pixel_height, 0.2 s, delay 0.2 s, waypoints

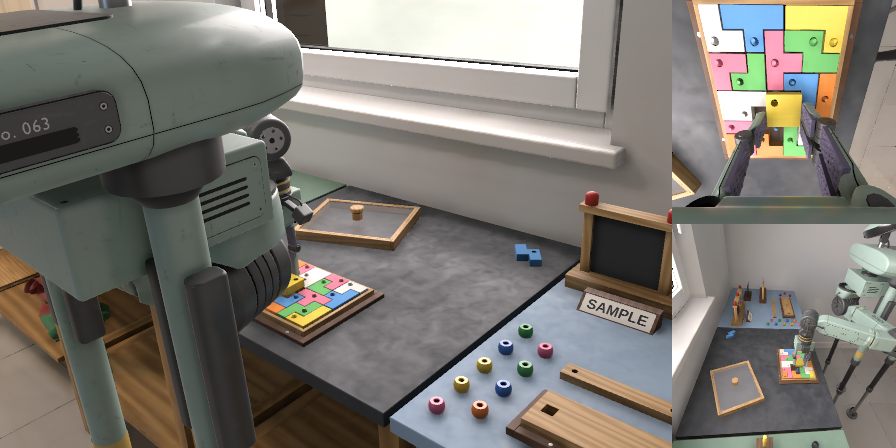R -136 539 1037, 0 100 0, -70 0 -72, 42. Base. Camera 590, -3 40 92, 100 8 0

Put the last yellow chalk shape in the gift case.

R281274046500500500496 B500500500
